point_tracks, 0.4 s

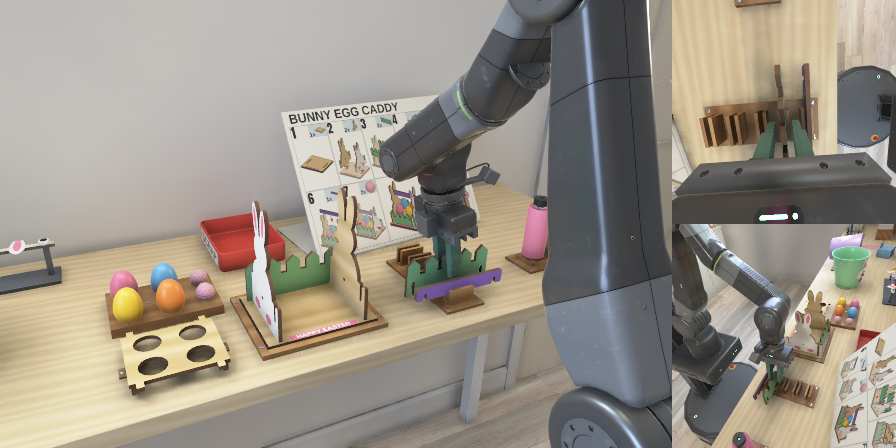R 191 71 927, 15 87 47, 43 37 -83, 22. Base. Camera 1269, 1 -92 -40
0: (442.7, 202.3, 0.871)
1: (439.6, 259.5, 0.945)
2: (454.4, 270.2, 0.910)
base: (0.000, 0.000, 0.000)

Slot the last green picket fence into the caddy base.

0: (442.5, 202.3, 0.871)
1: (443.1, 262.2, 0.936)
2: (450.3, 267.4, 0.919)
